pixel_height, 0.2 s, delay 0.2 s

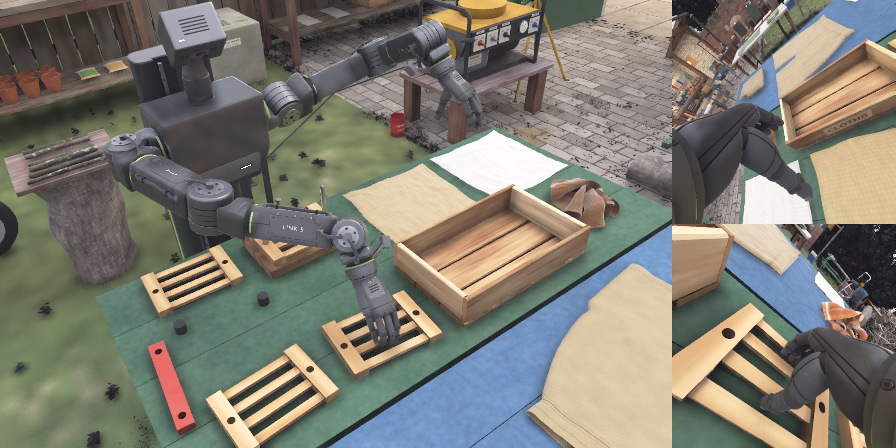R 41 832 754, 0 100 0, 46 0 -89, 61, tips 13 3 104, 18 76 105, 3 76 105, -11 77 102, -22 75 92. L 248 607 1187, -1 100 0, -75 0 66, 81, tips 13 10 103, 18 -89 104, 3 -90 105, -11 -90 102, -24 -88 86. Base. Camera 858, -4 60 80, 100 6 0

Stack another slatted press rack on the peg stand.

R382328016500500500499t500500500i500500500m500500500l499503499 L455121251 B500500500
